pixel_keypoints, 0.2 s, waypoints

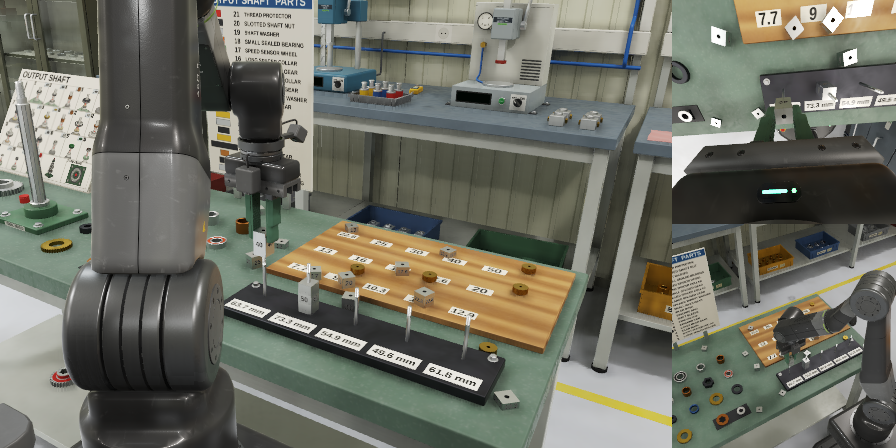R -115 13 913, -2 93 36, 87 20 -46, 24. Base. Camera 468, 2 -93 -37

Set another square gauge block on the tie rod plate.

R425408504422515498432519510 B500500500
